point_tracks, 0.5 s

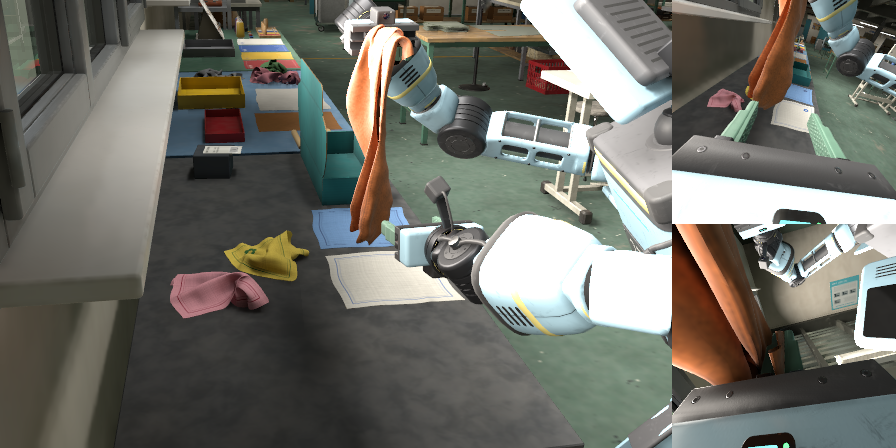R 98 -257 1028, 26 46 -85, 97 -9 24, 4. L 114 4 1021, -26 -22 94, 97 -8 25, 70. Base. Camera 710, 2 -92 -40
0: (375.6, 32.7, 1.130)
1: (392.5, 51.3, 1.025)
2: (407.9, 50.7, 1.031)
10: (445.0, 246.3, 0.908)
11: (439.9, 223.5, 1.032)
12: (383.3, 228.3, 1.010)
base: (0.000, 0.000, 0.000)

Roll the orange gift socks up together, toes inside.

0: (375.6, 32.6, 1.129)
1: (393.9, 51.2, 1.025)
2: (406.6, 50.7, 1.030)
